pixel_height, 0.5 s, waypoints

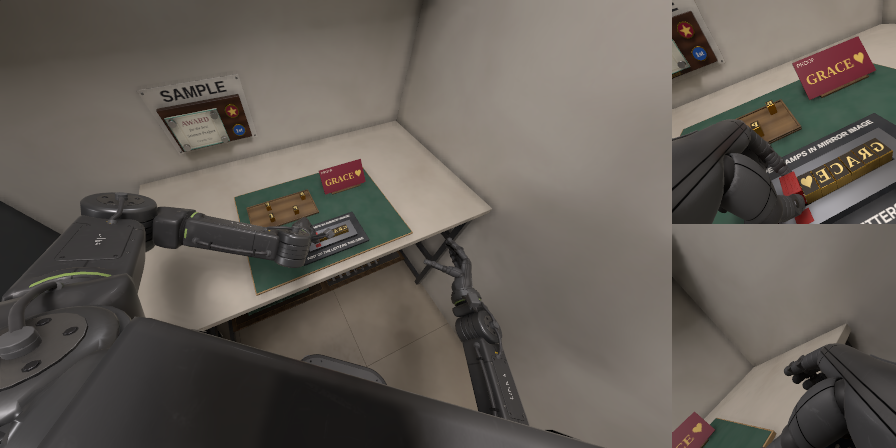R 287 549 303, -62 10 78, 78 -7 62, 81, tips 13 -10 103, 18 89 104, 3 90 105, -11 90 102, -24 88 86. L -61 564 363, 34 92 19, 41 4 -91, 9, tips 12 -25 104, 13 -55 106, 6 -38 52, -9 -36 47, -18 -35 43. Base. Camera 624, 0 81 59, 100 0 0

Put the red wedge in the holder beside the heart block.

R438251074 L315236054507497503491t502491498i502513496r500501500l500500500 B500500500
